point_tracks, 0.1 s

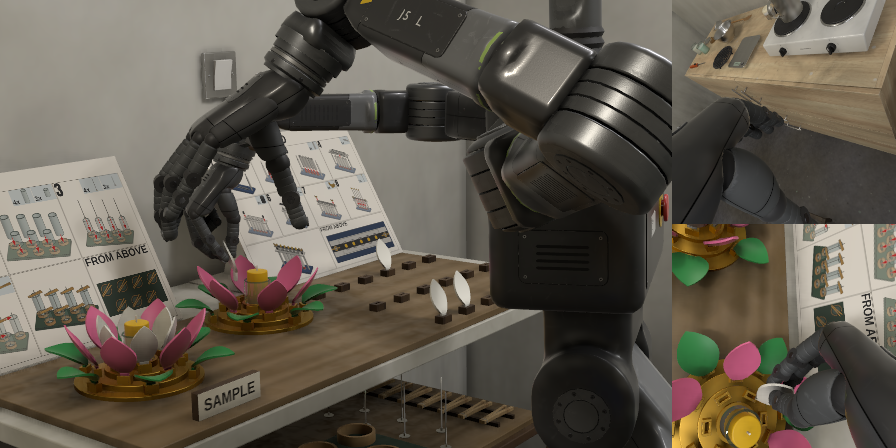R -175 45 1766, 28 92 27, -90 34 -26, 0, tips 15 39 124, 24 52 126, 6 52 125, -10 42 56, -22 42 51. L -92 -4 1020, 3 98 19, 99 -6 16, 96, tips 15 12 123, 21 -106 124, 4 -106 125, -13 -107 122, -28 -104 102. Base. Camera 504, -3 -98 -19
0: (200.6, 180.2, 1.734)
1: (229.9, 249.0, 1.768)
2: (218.1, 253.5, 1.763)
3: (0.015, 0.039, 0.124)
4: (0.024, 0.052, 0.126)
5: (0.006, 0.052, 0.125)
6: (-0.010, 0.042, 0.056)
7: (-0.022, 0.042, 0.051)
10: (228.1, 86.6, 0.997)
11: (296.9, 215.5, 1.029)
12: (169.6, 222.6, 1.011)
13: (0.015, 0.012, 0.123)
14: (0.021, -0.106, 0.124)
15: (0.004, -0.106, 0.125)
16: (-0.013, -0.107, 0.122)
17: (-0.028, -0.104, 0.102)
base: (0.000, 0.000, 0.000)

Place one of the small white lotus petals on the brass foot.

0: (201.3, 192.6, 1.738)
1: (230.2, 261.2, 1.772)
2: (218.4, 265.6, 1.767)
3: (0.016, 0.050, 0.120)
4: (0.022, 0.046, 0.123)
5: (0.006, 0.048, 0.123)
6: (-0.011, 0.043, 0.056)
10: (228.3, 86.2, 0.997)
11: (296.8, 215.2, 1.029)
12: (169.4, 222.0, 1.011)
